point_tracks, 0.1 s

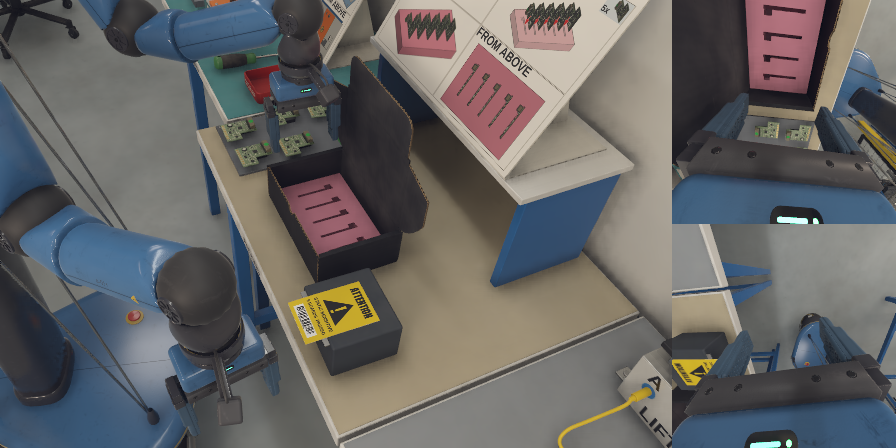R -127 217 736, 3 71 71, -87 36 -33, 94. L -55 -151 1038, 0 71 71, -94 23 -23, 94. Base. Camera 794, 4 -69 -72
0: (214.4, 345.0, 0.651)
1: (273.2, 379.0, 0.755)
2: (186.8, 421.9, 0.718)
10: (300.3, 74.3, 0.953)
11: (271.3, 142.2, 1.025)
12: (334.4, 129.0, 1.051)
base: (0.000, 0.000, 0.000)

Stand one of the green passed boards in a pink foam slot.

0: (215.3, 346.4, 0.651)
1: (273.9, 380.2, 0.755)
2: (187.6, 423.1, 0.718)
10: (300.9, 75.0, 0.953)
11: (271.9, 142.8, 1.025)
12: (335.0, 129.6, 1.051)
